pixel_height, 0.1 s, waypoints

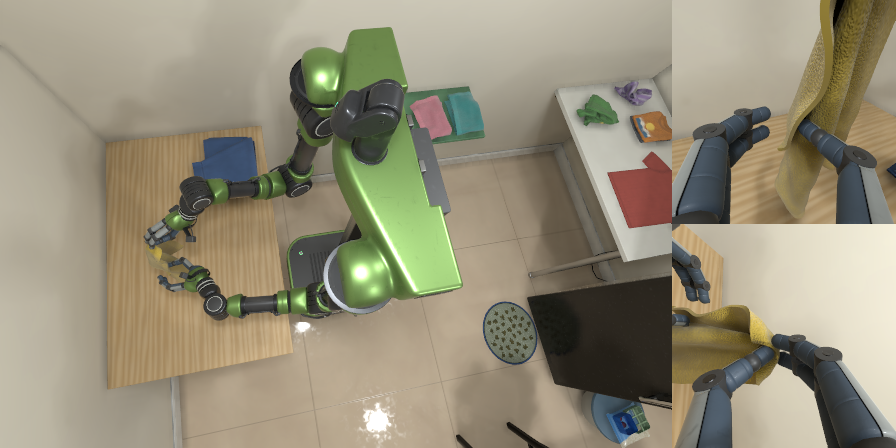R -466 1085 253, -78 27 -56, -22 -96 -16, 0, tips 0 -19 142, 12 -4 144, -12 -3 145. L -469 1252 189, -94 24 23, 24 5 97, 30, tips 0 24 145, 12 -23 147, -12 -23 146. Base. Camera 1524, 8 95 29, 100 -9 0

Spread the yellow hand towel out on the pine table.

R150242439t500525488i500481488m500481487 L167272265500500500499t500500500i500500500m500500500 B500499500
